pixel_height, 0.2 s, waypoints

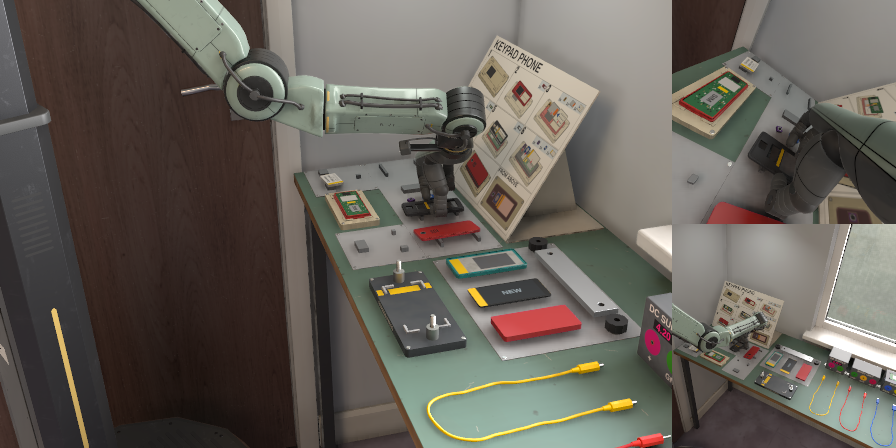R 159 656 1353, 0 100 0, -13 0 99, 31, tips 22 22 130, 22 91 132, 8 53 89, -13 49 79. Camera 667, -2 45 89, 100 4 0

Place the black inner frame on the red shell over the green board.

R430208009500500500499t500500500i500500499m500500500r500500500
